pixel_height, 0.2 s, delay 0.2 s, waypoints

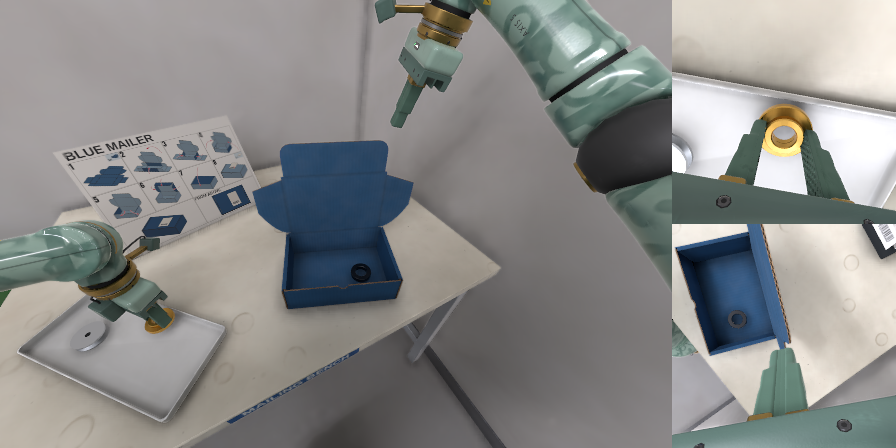R 116 134 439, -25 96 14, -8 -16 98, 0. L -371 452 214, 0 100 -1, 94 0 -33, 34. Base. Head 0 42. Camera 494, 0 67 74, 100 0 0

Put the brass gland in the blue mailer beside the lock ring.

R398118362500500500501 L194284095500515500466 B500500499 E497501
